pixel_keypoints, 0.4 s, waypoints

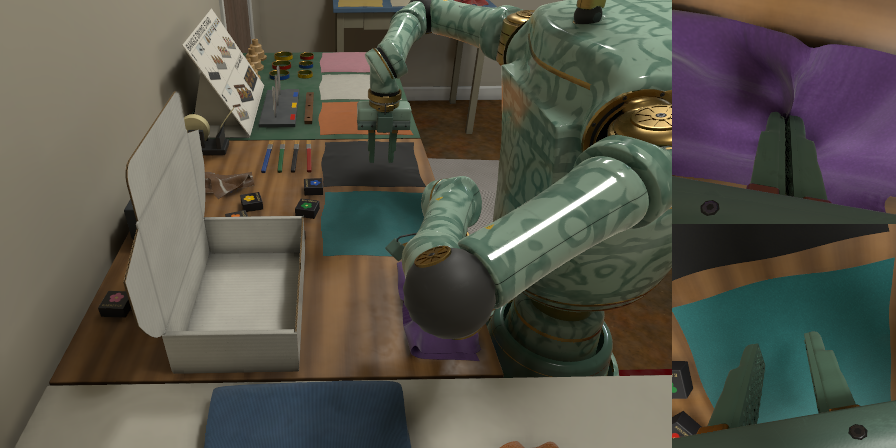R 101 -152 1159, 0 82 57, 100 0 0, 31. L 178 140 912, 1 82 57, 3 -57 82, 2. Base. Camera 648, 0 -82 -57

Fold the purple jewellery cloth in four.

R547322500 L607539502599611504600627499
